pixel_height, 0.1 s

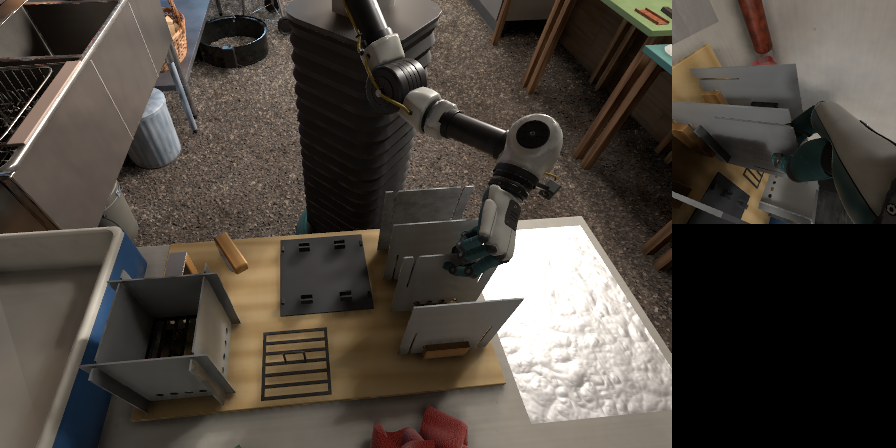R 193 520 334, -66 74 -7, 9 0 -100, 0, tips 17 41 124, 25 53 126, 6 53 124, -10 42 57, -22 41 51. Base. Camera 710, 0 78 63, 100 0 0

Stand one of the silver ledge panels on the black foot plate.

R457251220500500500501t501522490i495487495m500492496r500500500l500500500 B500500500
